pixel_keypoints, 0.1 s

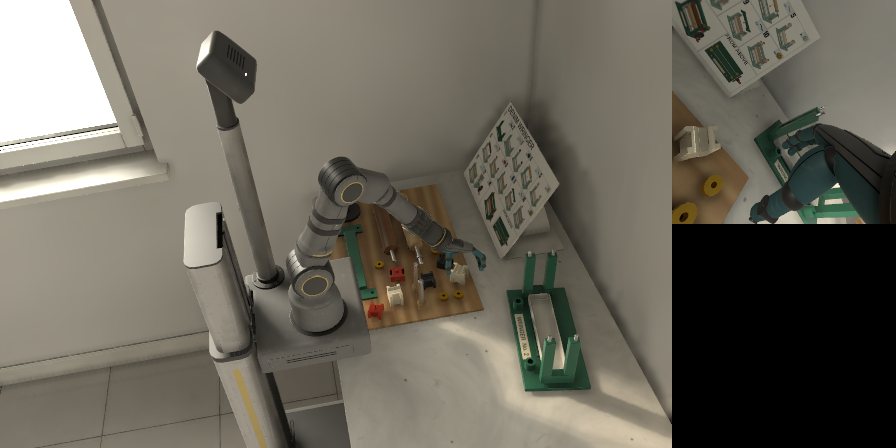R 345 120 1895, 20 83 53, 98 -20 -6, 74, tips 13 -4 104, 18 83 105, 4 83 105. Base. Camera 2283, -12 -73 -67

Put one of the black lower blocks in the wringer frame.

R597487524583548520620537523i500500500m500500500 B500500500
